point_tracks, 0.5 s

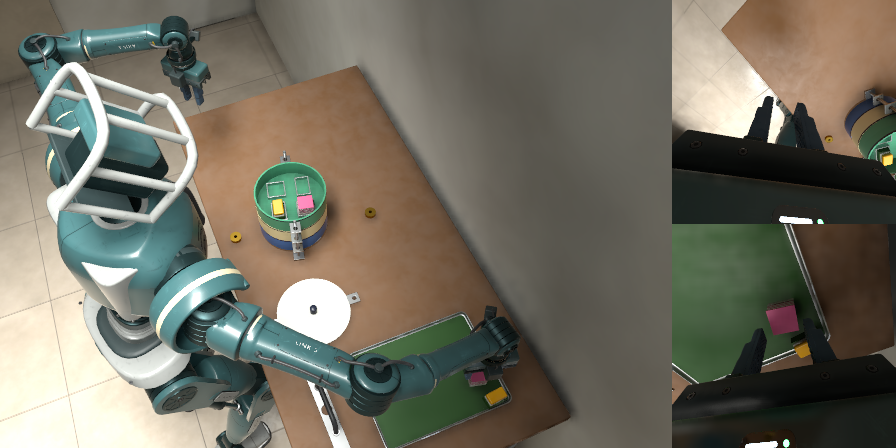R 320 327 1410, 1 53 85, 99 -13 6, 48. L -367 -327 1641, 2 54 84, 89 38 -26, 28. Base. Camera 1435, -1 -53 -85
0: (490.2, 351.4, 1.308)
1: (464.6, 373.0, 1.407)
2: (494.7, 368.6, 1.412)
10: (182.6, 61.3, 1.540)
11: (200.4, 99.3, 1.635)
12: (185.1, 93.3, 1.647)
base: (0.000, 0.000, 0.000)

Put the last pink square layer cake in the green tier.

0: (486.8, 357.2, 1.338)
1: (462.0, 377.8, 1.438)
2: (491.5, 373.5, 1.443)
10: (182.6, 61.3, 1.540)
11: (200.4, 99.4, 1.635)
12: (185.1, 93.3, 1.647)
